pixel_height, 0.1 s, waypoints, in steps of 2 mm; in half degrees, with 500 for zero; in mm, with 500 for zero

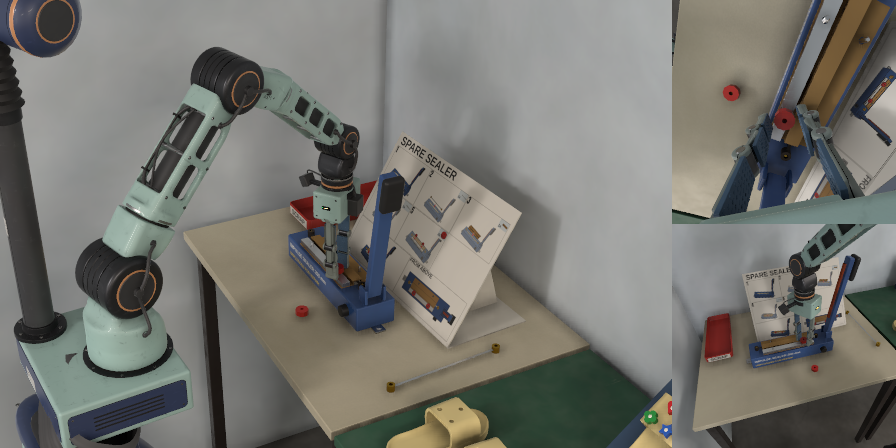R 4 1086 1741, 1 100 0, 45 0 89, 36. Camera 1979, 0 50 87, 100 0 0

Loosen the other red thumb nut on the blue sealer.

R336262446501577500500
